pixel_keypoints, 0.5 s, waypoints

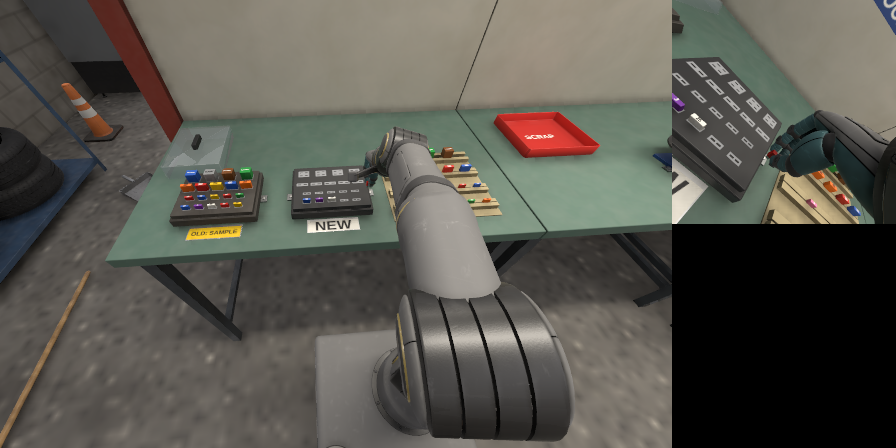R 85 -106 620, -1 53 85, -8 -84 53, 1, tips 13 33 104, 20 46 106, 5 46 106. Base. Camera 505, 0 -62 -78

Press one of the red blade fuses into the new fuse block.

R510395510508453511508448505t502514495i498495498m499493497 B500500500
